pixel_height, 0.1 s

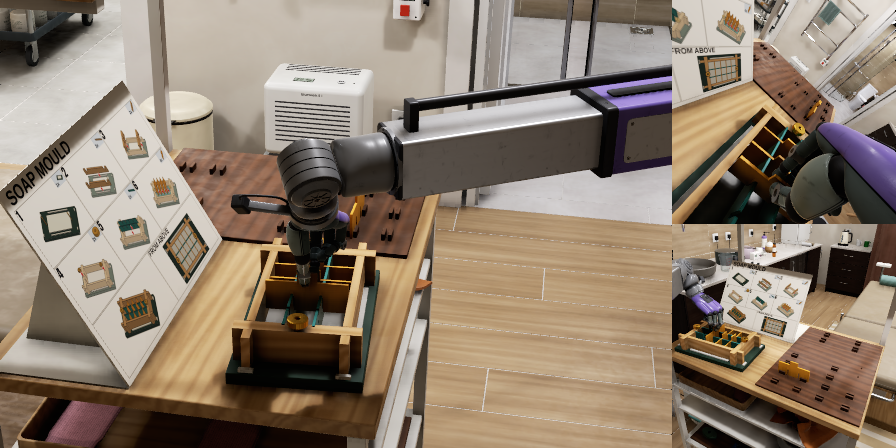R -35 753 1330, -1 100 -1, 8 1 100, 0, tips 16 41 122, 21 57 121, 4 57 122, -8 31 78, -18 32 70. Base. Camera 851, 0 45 89, 100 -1 0

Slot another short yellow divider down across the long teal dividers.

R305280088500500500499t500506498i500497499m500498499r499500500l500500501
